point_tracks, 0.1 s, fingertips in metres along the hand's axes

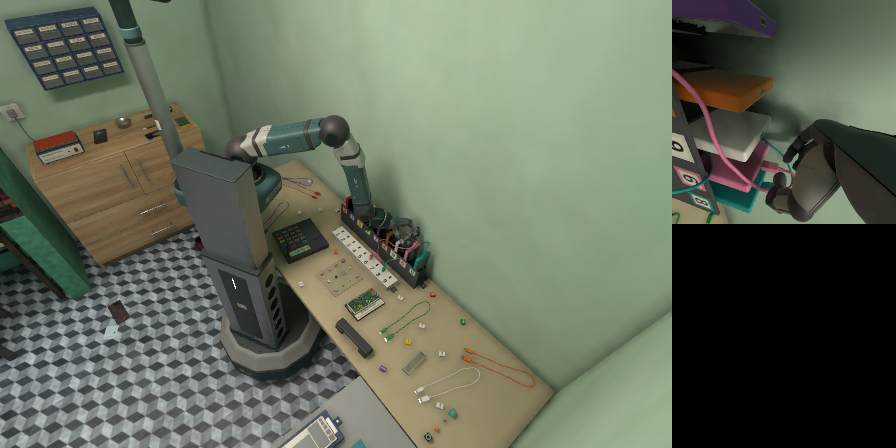R 307 72 1392, 54 84 -2, 79 -50 35, 9, tips 18 30 106, 18 64 108, 6 44 74. Base. Camera 1249, 1 -69 -73
0: (396.3, 215.7, 1.394)
1: (410.2, 243.2, 1.387)
2: (415.4, 239.4, 1.397)
3 thumb: (0.018, 0.030, 0.106)
4 index: (0.018, 0.064, 0.108)
5 middle: (0.006, 0.044, 0.074)
base: (0.000, 0.000, 0.000)

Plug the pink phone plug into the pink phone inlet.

0: (397.9, 216.6, 1.389)
1: (411.8, 244.2, 1.382)
2: (417.0, 240.4, 1.392)
3 thumb: (0.017, 0.030, 0.107)
5 middle: (0.006, 0.043, 0.075)
